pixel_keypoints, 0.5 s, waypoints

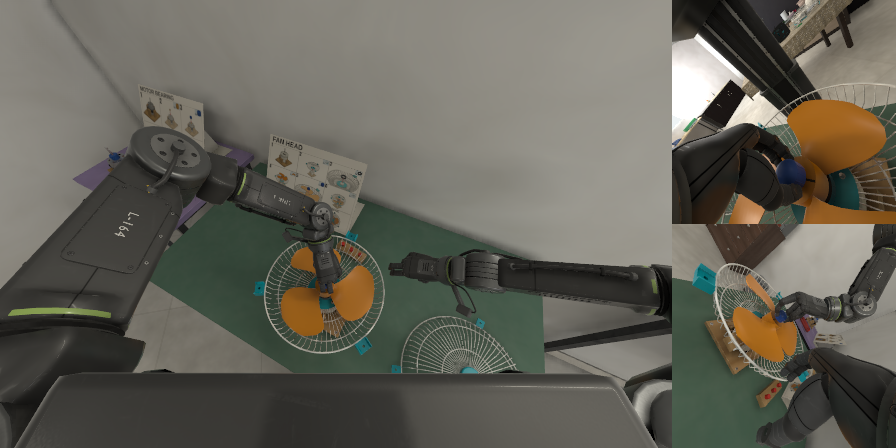R 192 139 608, -2 32 95, -96 -26 7, 64, tips 13 1 105, 19 77 106, 6 78 106, -8 34 56, -18 33 50. L -32 161 622, 3 59 81, -28 -77 57, 23, tips 12 -19 105, 21 -55 105, 5 -55 105, -8 -34 48, -18 -34 43. Base. Head 0 54. Camera 789, 0 -58 -81

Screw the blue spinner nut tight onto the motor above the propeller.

R586567498584581499554568499t500500500i500500500m500501500r500500500l500500500 L485556499492580488483589513t505472490i497514495m500510495r500499499l500499499 E501500
